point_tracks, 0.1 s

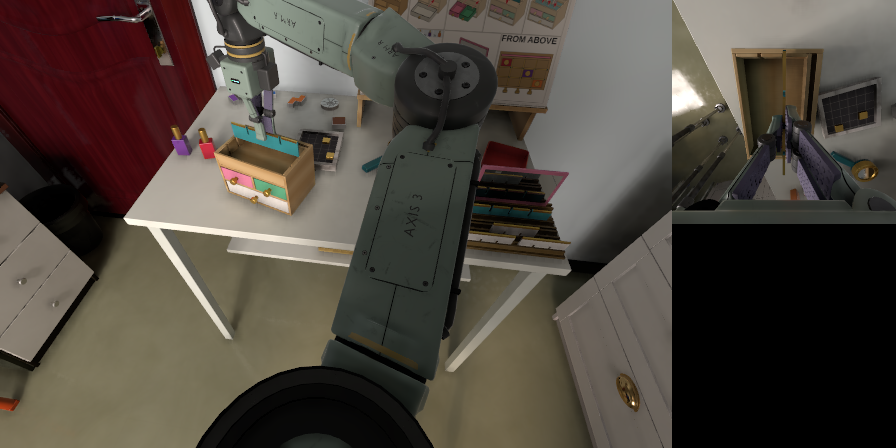R -146 -187 658, 1 64 77, 43 -69 58, 2. Base. Camera 542, 0 -64 -77
0: (249.6, 69.6, 0.566)
1: (258.7, 132.5, 0.651)
2: (265.0, 126.6, 0.664)
base: (0.000, 0.000, 0.000)

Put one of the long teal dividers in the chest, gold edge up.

0: (250.0, 71.9, 0.569)
1: (259.4, 133.9, 0.655)
2: (265.0, 128.6, 0.667)
